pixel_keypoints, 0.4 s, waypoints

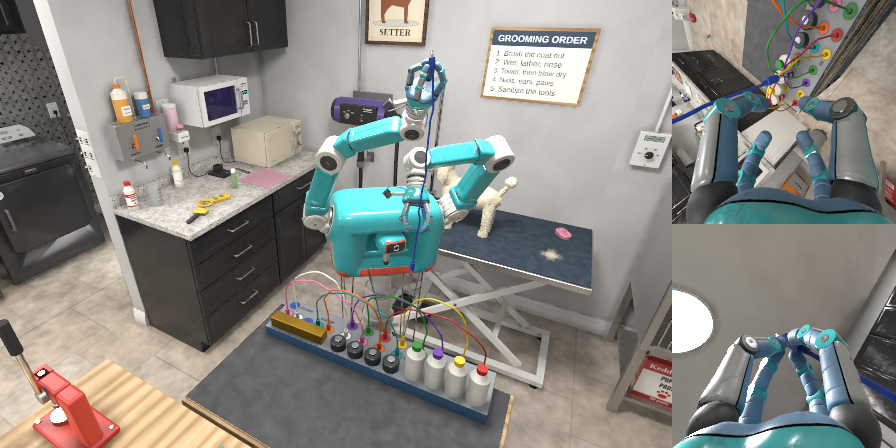R 212 -362 901, 0 -41 -91, 88 43 -20, 9, tips 0 -6 121, 15 0 122, 0 17 122, -8 0 123. L 240 15 1195, -4 99 -14, -65 8 76, 44, tips 0 29 123, 29 0 123, 0 -29 123, -29 0 123. Base. Camera 1923, -1 -88 -48

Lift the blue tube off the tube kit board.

R582309522593256520601262524t500501500i497500499m500497499r506500497 L578448500569507503588505497t500500500i500500500m500500500r500500500 B500500500
